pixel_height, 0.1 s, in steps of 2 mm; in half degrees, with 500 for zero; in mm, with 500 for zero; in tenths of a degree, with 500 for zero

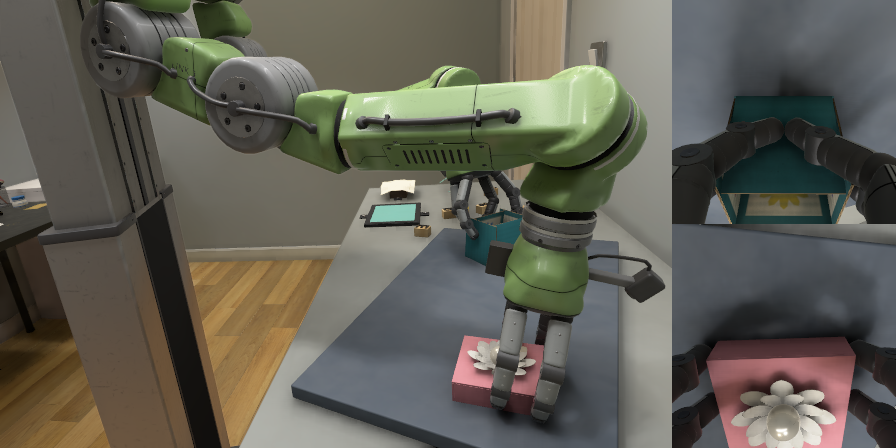R 162 306 388, -14 99 6, -41 0 -91, 86, tips 18 -53 147, 18 49 147, -18 49 146, -18 -51 146. L 242 273 744, 14 93 -33, 93 0 37, 0, tips 19 8 146, 18 -8 147, -18 -44 149, -18 45 149. Base. Camera 1166, -3 31 95, 99 11 0

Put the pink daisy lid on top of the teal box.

R521369430500500500481t500509500i500483499m500482499r500521499 L487225447500500500501t500500500i500501500m500505500r500495500
